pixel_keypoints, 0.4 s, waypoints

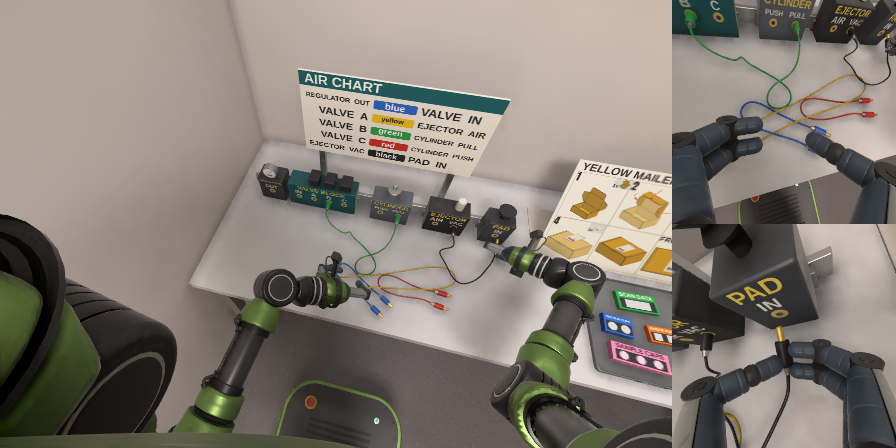R 465 75 923, -14 -14 98, 90 39 18, 5, tips 0 -9 126, 12 13 132, -12 12 131. L 35 138 798, 42 -5 90, 86 32 -39, 41, tips 0 30 129, 12 -28 131, -12 -28 130. Base. Camera 859, 0 -54 -84

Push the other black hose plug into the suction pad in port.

R686544501654534503659537501t500513492i500486491m500487492 L492596501524587499501571502t500500500i500500500m500500500 B500500500
